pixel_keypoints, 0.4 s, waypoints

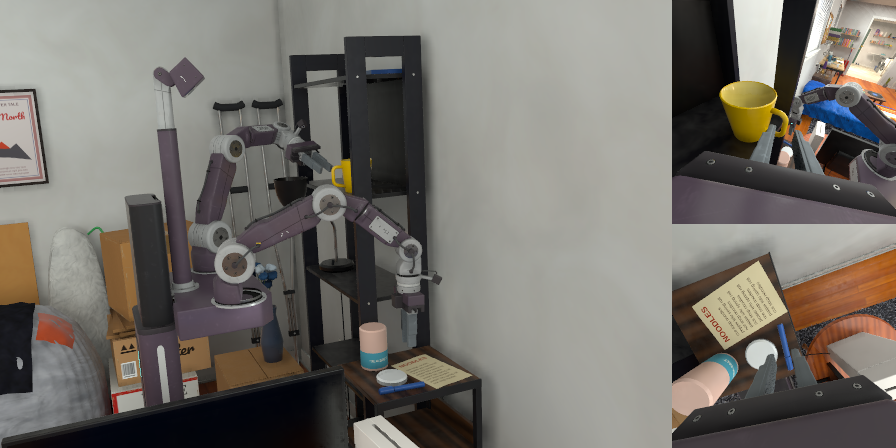R 204 323 1729, 3 98 18, 27 16 -95, 27. L -39 -184 2037, 61 53 -60, -77 20 -61, 29. Camera 1455, -6 -98 -18

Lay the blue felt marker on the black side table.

R571609500 L459379511473404512485402512
